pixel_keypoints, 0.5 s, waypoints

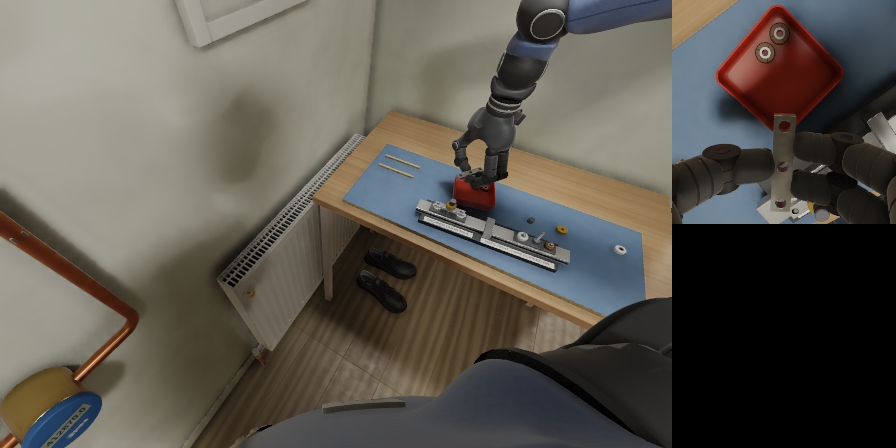R 335 -121 730, 0 63 78, 37 72 -58, 9, tips 0 -17 158, 15 14 160, -15 15 160. Base. Camera 606, 1 -62 -78

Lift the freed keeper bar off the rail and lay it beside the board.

R600359642584411619591415633t500508496i500492496m500493497 B500500500
